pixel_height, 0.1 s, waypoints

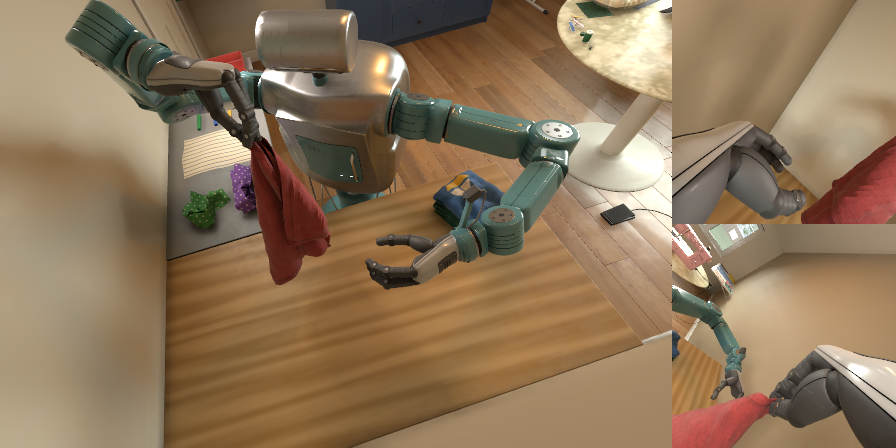R -162 307 365, 38 84 -39, 87 -47 -15, 0, tips 15 38 124, 21 50 126, 4 45 124. L 17 534 280, -90 22 37, 39 6 92, 36, tips 15 -22 124, 21 -72 126, 4 -73 125. Base. Camera 818, -10 83 55, 99 12 0

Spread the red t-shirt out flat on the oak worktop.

R254127510501485500500t506538478i496474485m501489493 L375249294494528495501t500501500i500499500m500500500 B500500500
